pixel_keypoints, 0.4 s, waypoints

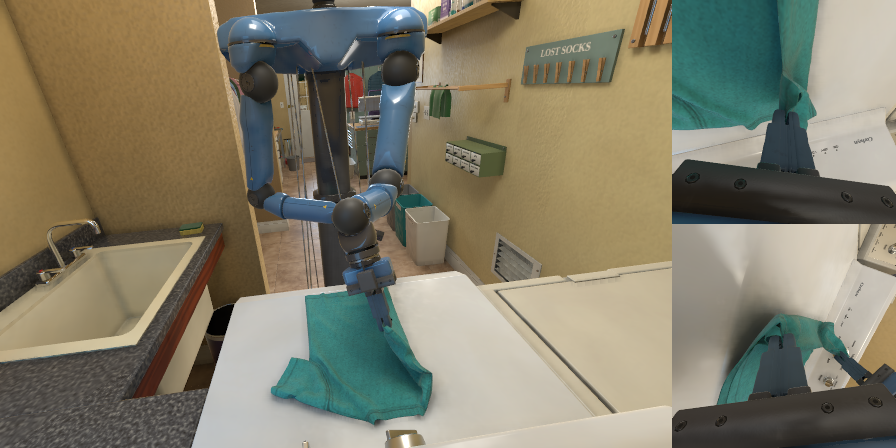R 105 143 869, 33 78 -53, 50 -62 -61, 2. L 97 197 619, 30 95 -2, 92 -30 -25, 2. Base. Camera 1478, -7 -91 -40

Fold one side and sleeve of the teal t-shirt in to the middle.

R521522497533578500535575504 L517573508543654506536657506 B500500500
